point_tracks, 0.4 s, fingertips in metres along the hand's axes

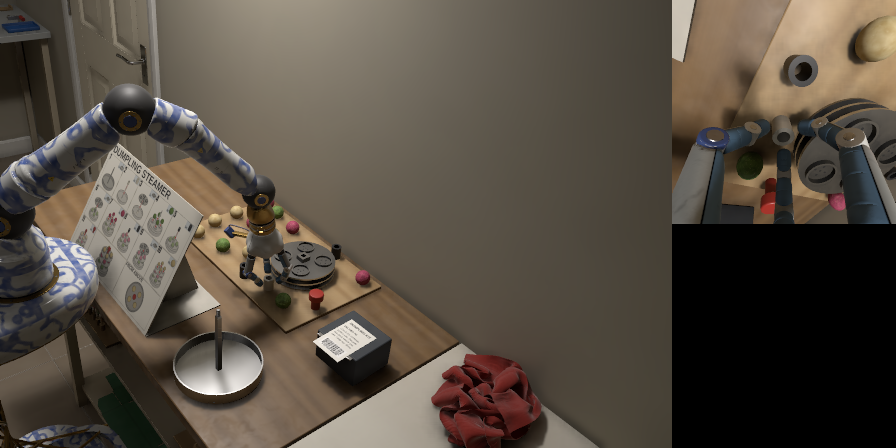R -163 126 1562, 3 79 62, 76 -42 50, 37, tips 0 -27 146, 23 13 146, -23 13 146. Base. Camera 1861, 9 -84 -53
0: (263.1, 236.9, 1.488)
1: (258.2, 280.5, 1.548)
2: (277.2, 269.8, 1.576)
3 thumb: (0.000, -0.027, 0.146)
4 index: (0.023, 0.013, 0.146)
5 middle: (-0.023, 0.013, 0.146)
base: (0.000, 0.000, 0.000)

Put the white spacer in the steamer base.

0: (262.8, 240.2, 1.493)
1: (258.7, 283.2, 1.554)
2: (276.5, 273.1, 1.580)
3 thumb: (0.000, -0.024, 0.146)
4 index: (0.021, 0.012, 0.146)
5 middle: (-0.021, 0.012, 0.146)
